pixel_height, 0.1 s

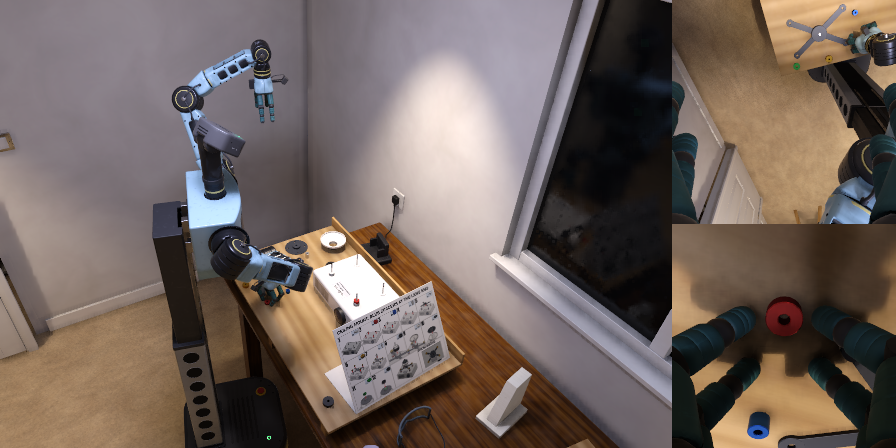R -226 1512 1505, 0 100 0, -79 0 62, 32, tips 18 -24 131, 19 24 131, -19 24 131, -19 -24 131. L -242 834 1791, 0 100 0, 26 0 -97, 112, tips 19 66 131, 19 -66 131, -19 -66 131, -19 66 131. Base. Camera 1607, 2 60 80, 100 -3 0

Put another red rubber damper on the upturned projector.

R269298093500500500493t500506500i500495500m500495500r500506500 L264110773500500500500 B500500500
